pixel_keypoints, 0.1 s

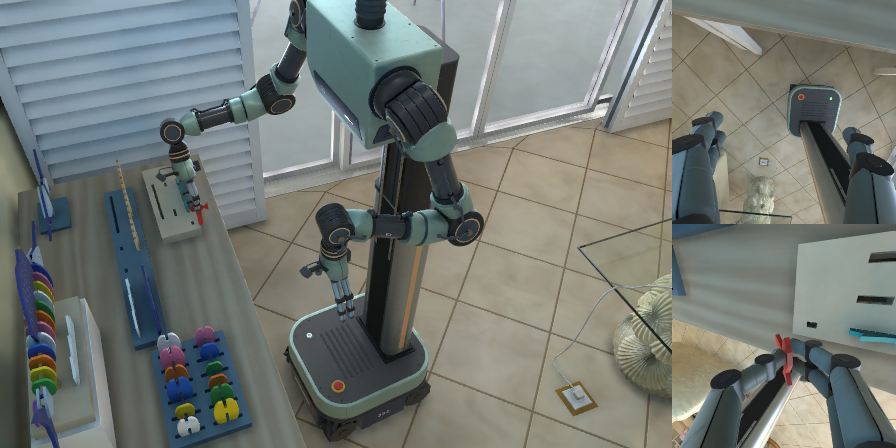R -420 -53 1811, 21 91 37, -44 -25 87, 0, tips 0 -6 144, 12 12 146, -12 12 147. L -9 164 1452, -3 70 72, -46 -65 61, 126, tips 0 75 145, 12 -74 147, -12 -74 147. Base. Camera 1375, 3 -70 -72

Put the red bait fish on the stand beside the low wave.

R345420487360472501358471496t500512494i500488495m500486494 L496551500 B500500500
